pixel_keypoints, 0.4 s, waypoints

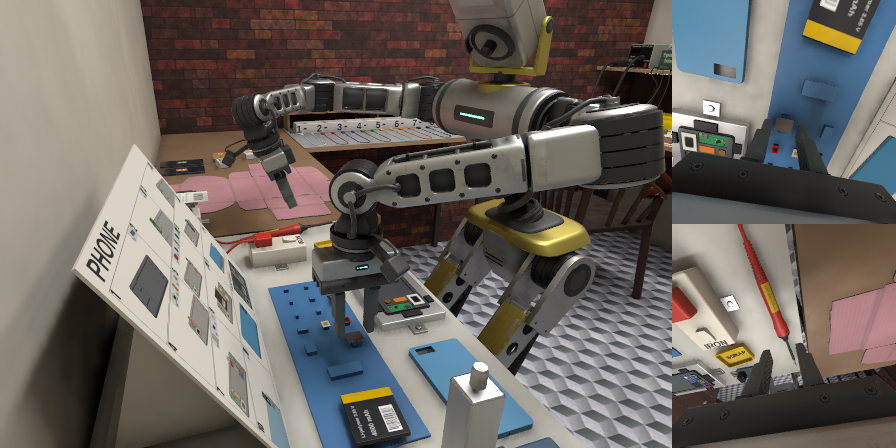R -104 -56 966, 32 83 46, -31 -37 88, 33. L 26 146 624, 0 92 39, -95 12 -28, 33. Base. Camera 409, 0 -92 -39

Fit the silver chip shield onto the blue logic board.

R432389500 L519547506 B500500500
